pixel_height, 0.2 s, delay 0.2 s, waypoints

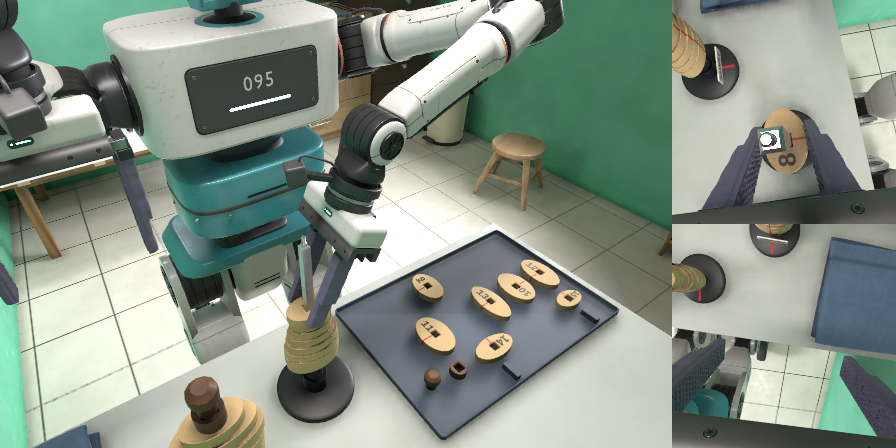R -278 315 356, 0 100 0, -84 0 -54, 128. L -51 473 434, -35 91 -21, -52 0 86, 45. Base. Camera 672, -1 60 80, 100 2 0

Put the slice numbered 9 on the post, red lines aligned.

R080262357 L310301204500500500508 B500500500
